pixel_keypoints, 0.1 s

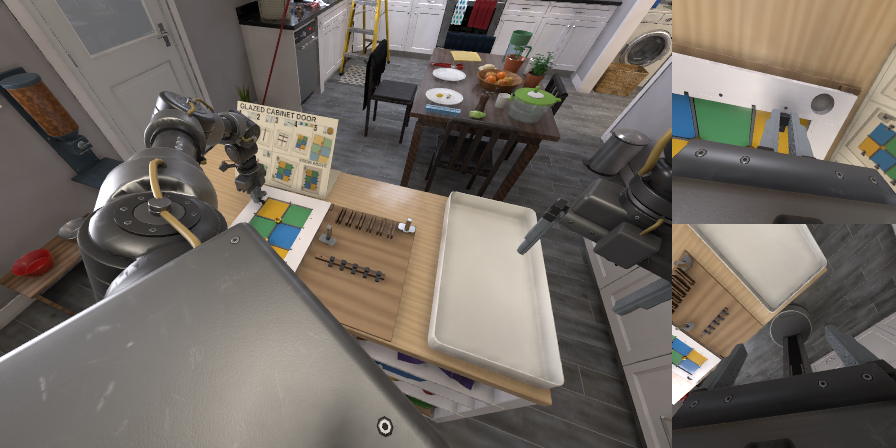R 319 66 351, 0 64 77, 67 57 -48, 110. L -288 -96 955, 0 64 77, 35 -72 60, 13. Base. Head 48 50. Camera 1616, 0 -64 -77

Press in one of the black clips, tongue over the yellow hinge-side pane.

R817481500 L413423507423458503420463511 B500500500 E499500
